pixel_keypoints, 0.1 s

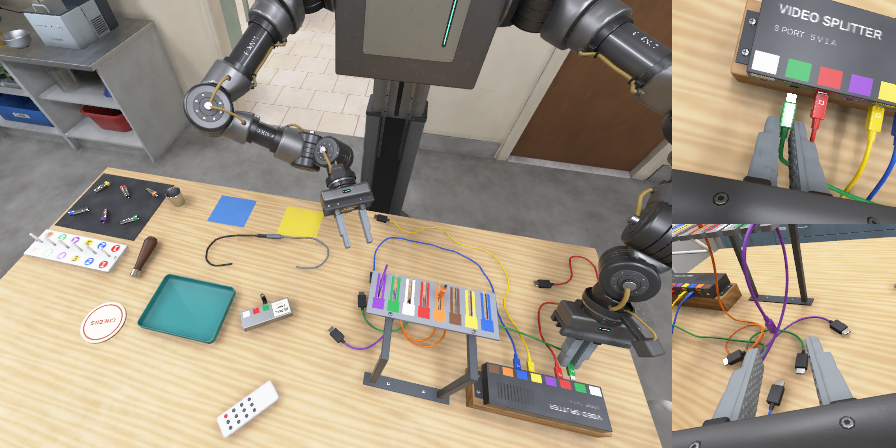R 47 35 673, 25 94 -23, -96 22 -16, 39. L 452 263 598, -10 88 46, -98 -17 12, 10. Base. Camera 693, 0 -60 -80

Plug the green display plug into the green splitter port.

R507447500 L762634494727701494737704495 B500500500
